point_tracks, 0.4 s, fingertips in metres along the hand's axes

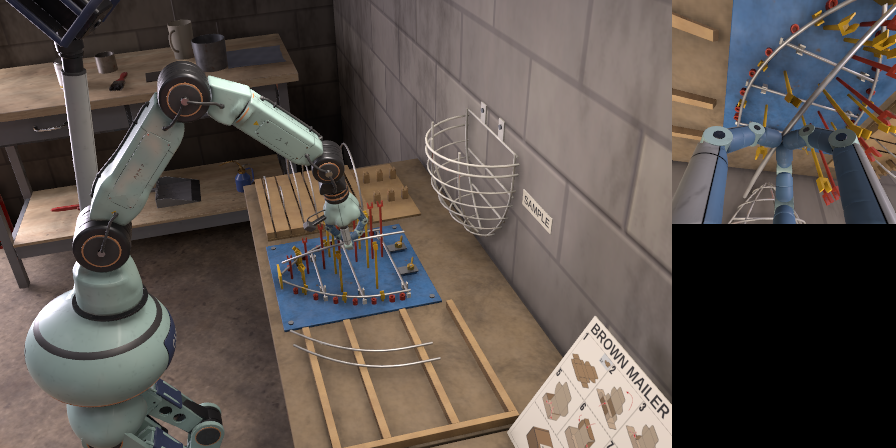R 36 44 1660, 22 72 65, -6 -66 75, 1, tips 0 -12 132, 6 4 133, -6 4 132. Base. Camera 1871, -7 -85 -53
0: (338.9, 204.8, 1.582)
1: (349.7, 243.7, 1.652)
2: (349.1, 237.9, 1.668)
3 thumb: (0.000, -0.012, 0.132)
4 index: (0.006, 0.004, 0.133)
5 middle: (-0.006, 0.004, 0.132)
base: (0.000, 0.000, 0.000)

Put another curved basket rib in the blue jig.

0: (340.5, 203.8, 1.601)
1: (350.6, 246.8, 1.656)
2: (350.0, 242.4, 1.673)
3 thumb: (0.000, -0.005, 0.127)
4 index: (-0.004, -0.003, 0.124)
5 middle: (0.004, -0.002, 0.124)
